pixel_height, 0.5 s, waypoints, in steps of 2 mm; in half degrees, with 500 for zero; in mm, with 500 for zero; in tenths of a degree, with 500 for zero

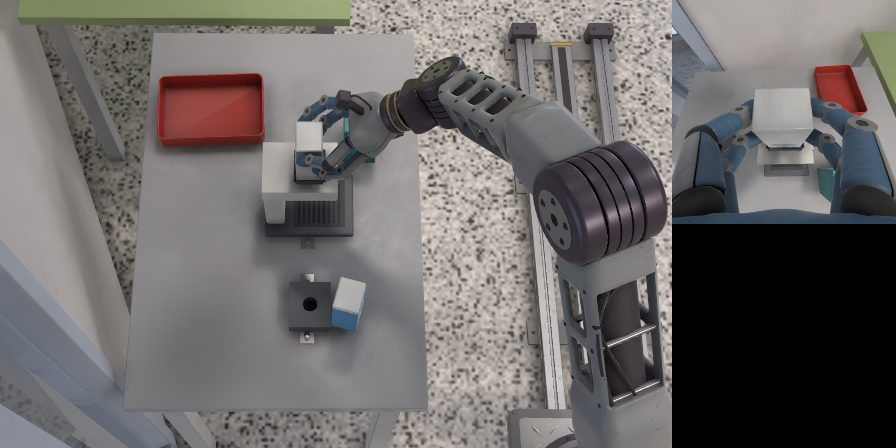R -18 1294 650, -76 64 0, 0 0 100, 45, tips 19 -31 146, 18 29 147, -18 30 146, -18 -31 146. Base. Camera 2292, 1 93 37, 100 -1 0

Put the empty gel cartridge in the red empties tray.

R311128524499501500485t500540481i500444464m500445467r500555467 B500499500
